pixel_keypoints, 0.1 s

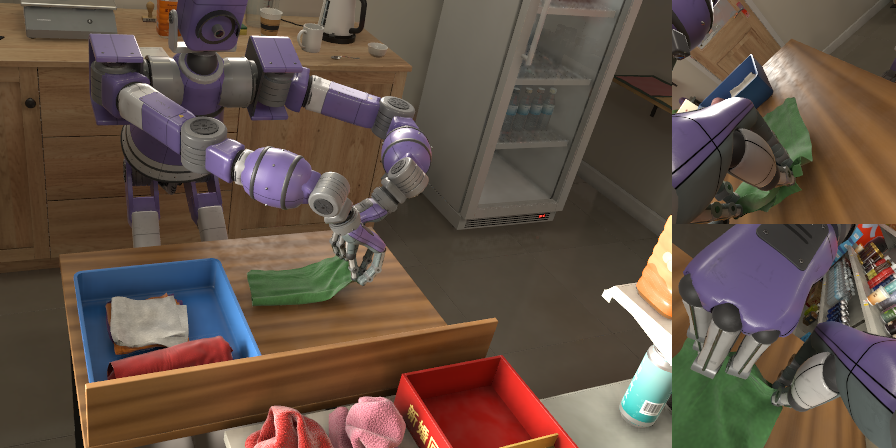R 49 109 1501, -16 89 42, 94 0 35, 0, tips 15 40 125, 19 53 126, 4 49 126, -13 47 122. L 16 61 1570, -22 89 40, 91 3 42, 0, tips 12 -37 125, 17 -50 125, 4 -52 126, -12 -47 122. Base. Camera 927, 16 -84 -52

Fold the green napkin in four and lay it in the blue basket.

R531496496516570496525569496t502524490i500485495m501492496r500501499 L517463496509534496501535496t505474490i502514494m501508496r500500500 B500500500
